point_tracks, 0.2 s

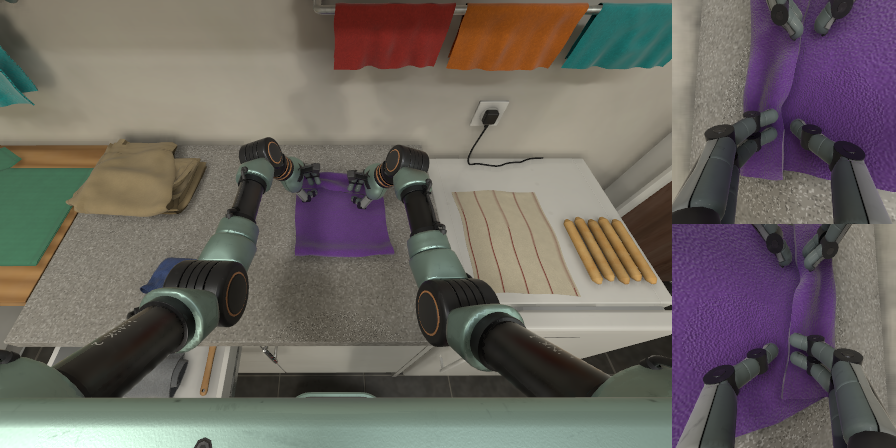R 53 -87 845, -41 17 90, 0 -98 18, 12, tips 0 -15 145, 12 14 146, -12 14 146. L -64 -107 857, 41 16 90, 0 98 -18, 13, tips 0 16 146, 12 -15 147, -12 -15 147. Base. Head 0 56. Camera 829, 0 -55 -83
0: (376.8, 179.3, 0.737)
1: (354.1, 197.6, 0.842)
2: (353.9, 186.6, 0.848)
3: (0.000, -0.015, 0.145)
4: (0.012, 0.014, 0.146)
5: (-0.012, 0.014, 0.146)
10: (289.4, 172.4, 0.750)
11: (312.4, 191.2, 0.854)
12: (312.6, 180.0, 0.860)
13: (0.000, 0.016, 0.146)
14: (0.012, -0.015, 0.147)
15: (-0.012, -0.015, 0.147)
base: (0.000, 0.000, 0.000)
head: (0.000, 0.980)

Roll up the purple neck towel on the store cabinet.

0: (376.8, 178.4, 0.739)
1: (354.2, 198.4, 0.842)
2: (354.1, 185.8, 0.850)
3: (0.000, -0.020, 0.146)
4: (0.012, 0.018, 0.147)
5: (-0.012, 0.018, 0.147)
10: (289.4, 171.4, 0.751)
11: (312.4, 191.9, 0.854)
12: (312.6, 179.4, 0.862)
13: (0.000, 0.020, 0.146)
14: (0.012, -0.019, 0.147)
15: (-0.012, -0.019, 0.147)
